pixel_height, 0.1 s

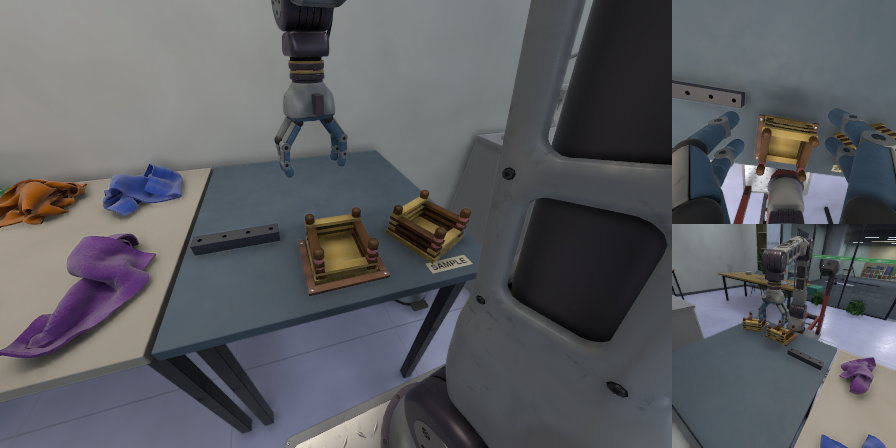R -50 200 462, 0 100 0, 90 0 45, 100, tips 18 -58 147, 18 58 147, -18 58 147, -18 -57 147. Base. Head -20 39. Camera 375, 0 63 78, 100 0 0

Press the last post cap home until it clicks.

done
